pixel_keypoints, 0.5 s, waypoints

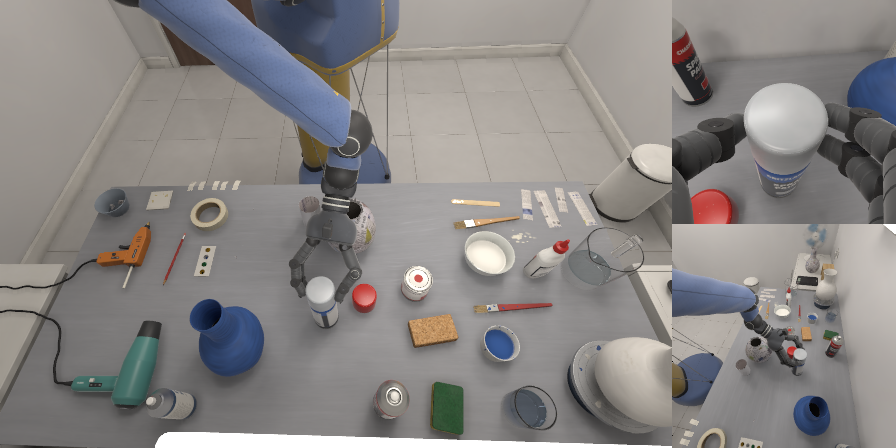R -31 146 732, -16 98 9, -97 -17 16, 58, tips 0 -40 176, 15 40 178, -15 40 178. Camera 874, -5 -53 -85

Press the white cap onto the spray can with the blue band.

R494522516499604518472595515t500529491i500477494m500476494
